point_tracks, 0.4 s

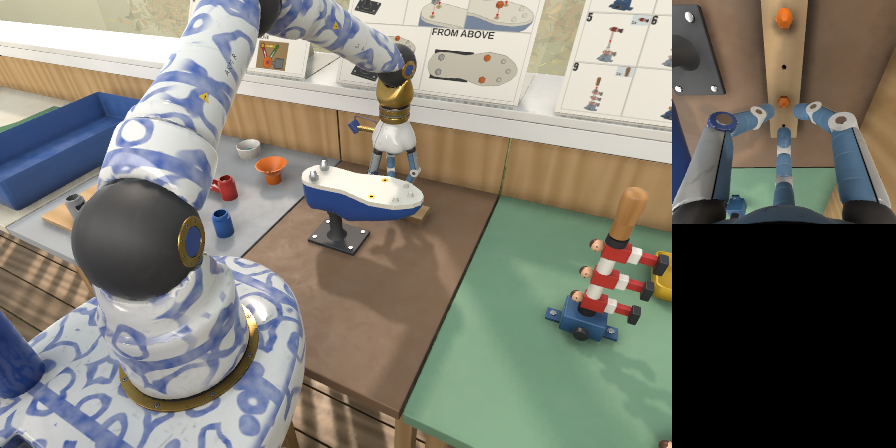R 123 -90 939, 6 78 62, 87 -35 36, 26, tips 0 -21 147, 18 10 147, -18 11 147. Base. Camera 589, -7 -79 -61
0: (393.0, 130.7, 0.865)
1: (382.8, 184.7, 0.930)
2: (400.2, 178.1, 0.947)
3: (0.000, -0.021, 0.147)
4: (0.018, 0.010, 0.147)
5: (-0.018, 0.011, 0.147)
base: (0.000, 0.000, 0.000)

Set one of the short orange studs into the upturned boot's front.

0: (392.8, 133.4, 0.868)
1: (382.8, 187.0, 0.934)
2: (400.2, 180.2, 0.951)
